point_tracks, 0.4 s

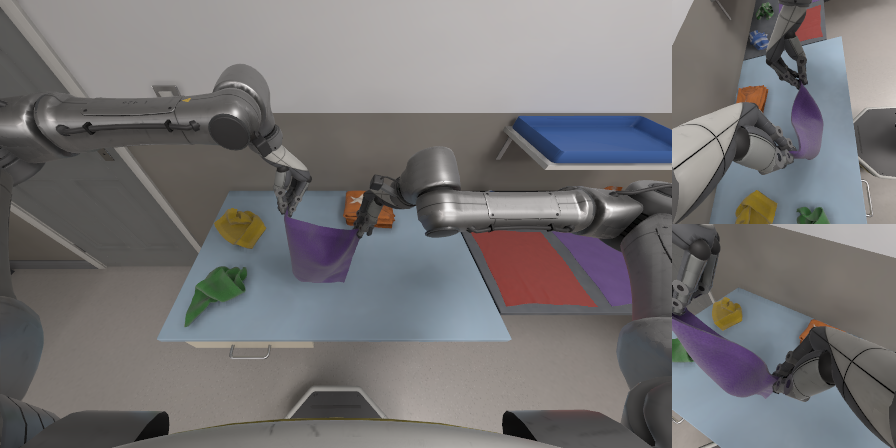R 61 15 565, -36 80 49, -14 -56 82, 0, tips 17 41 135, 26 55 136, 8 55 136, -11 51 131. L -117 -36 515, -31 80 51, -77 10 -63, 0, tips 18 -49 134, 27 -57 137, 6 -46 132, -12 -51 131. Base. Head 0 48. Camera 1499, 0 -67 -75
0: (381.0, 187.2, 0.506)
1: (360.2, 231.2, 0.557)
2: (358.4, 226.6, 0.573)
3: (0.017, 0.041, 0.135)
4: (0.026, 0.055, 0.136)
5: (0.008, 0.055, 0.136)
6: (-0.011, 0.051, 0.131)
10: (295.8, 158.0, 0.454)
11: (280.1, 207.7, 0.509)
12: (288.1, 207.2, 0.522)
13: (0.018, -0.049, 0.134)
14: (0.027, -0.057, 0.137)
15: (0.006, -0.046, 0.132)
16: (-0.012, -0.051, 0.131)
base: (0.000, 0.000, 0.000)
head: (-0.001, 0.837)

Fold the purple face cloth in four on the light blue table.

0: (383.2, 181.9, 0.495)
1: (365.3, 228.7, 0.545)
2: (363.5, 224.3, 0.561)
3: (0.023, 0.086, 0.110)
4: (0.018, 0.030, 0.123)
5: (0.005, 0.041, 0.129)
10: (291.0, 158.8, 0.459)
11: (281.1, 211.2, 0.509)
12: (288.0, 209.4, 0.524)
13: (0.024, -0.086, 0.111)
14: (0.018, -0.029, 0.123)
15: (0.006, -0.040, 0.128)
16: (-0.012, -0.052, 0.131)
